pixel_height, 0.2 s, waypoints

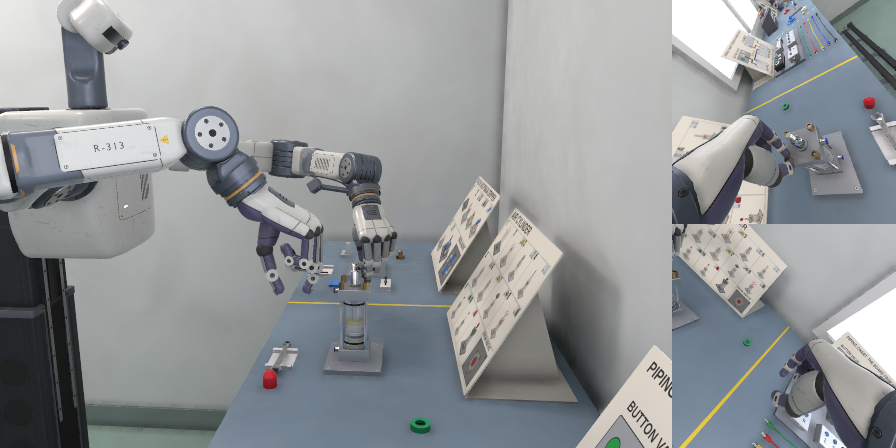R -60 244 784, 0 100 0, 100 0 9, 12, tips 15 28 124, 16 66 126, 7 44 74, -10 40 66, -22 39 60. L 58 343 1166, 0 100 0, -22 0 97, 0, tips 15 -37 124, 16 -57 125, 6 -45 64, -10 -41 57, -22 -41 51. Base. Camera 517, 0 20 98, 100 1 0

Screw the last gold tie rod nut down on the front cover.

R292283273500500500501t500500500i500500500m500499500r500500500l500500500 L366273174500547500500t501490497i502511496m500500500r499499499l500500499 B500500500
